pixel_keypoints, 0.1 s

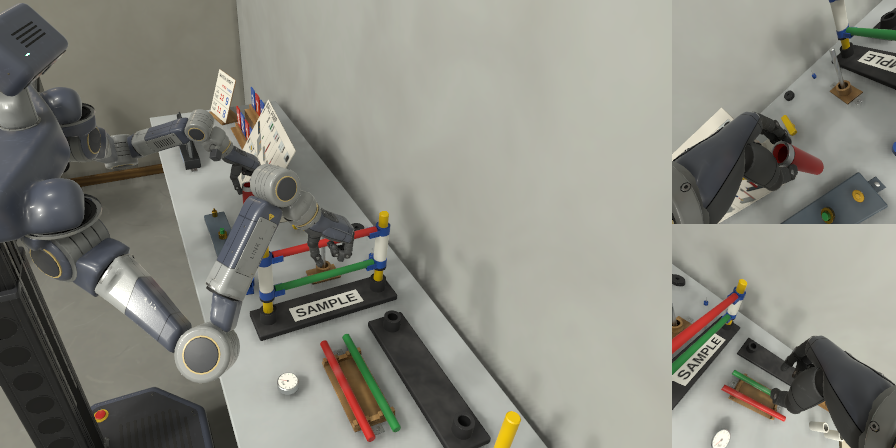R -11 70 1046, -3 81 59, 93 -19 32, 17, tips 15 24 124, 15 70 125, 6 44 74, -10 40 66, -22 39 59. L -258 -102 1500, -3 81 59, -96 14 -25, 29, tips 15 -24 124, 24 -68 125, 6 -69 125, -10 -43 56, -22 -42 51. Base. Camera 1012, 2 -81 -59

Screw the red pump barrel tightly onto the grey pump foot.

R491475498483549499497545497t499499500i500500500m500500500r500500500l500500499 L406391500404447501415444498t503471491i498515496m500514495r500500500l500500500 B500500500
